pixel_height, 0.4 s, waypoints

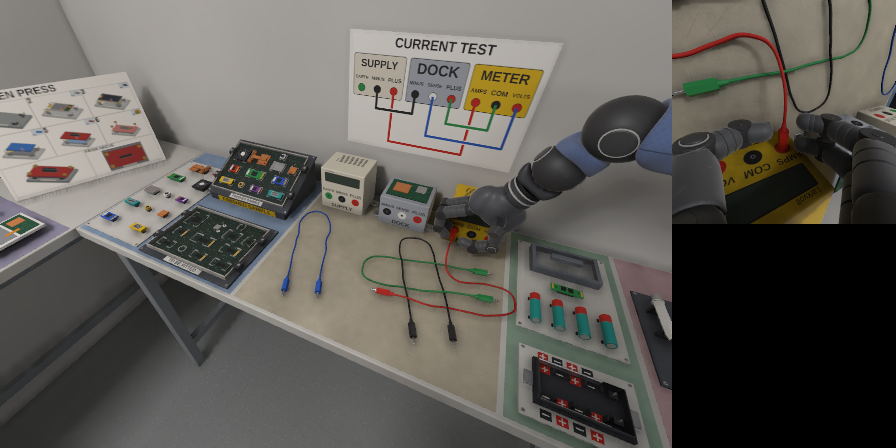R 272 488 516, -37 88 30, -80 -47 38, 25, tips 0 -25 159, 15 23 160, -15 23 160. Camera 528, 0 65 76, 100 1 0

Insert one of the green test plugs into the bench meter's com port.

R451235047500501499498t500500500i500499500m500500500
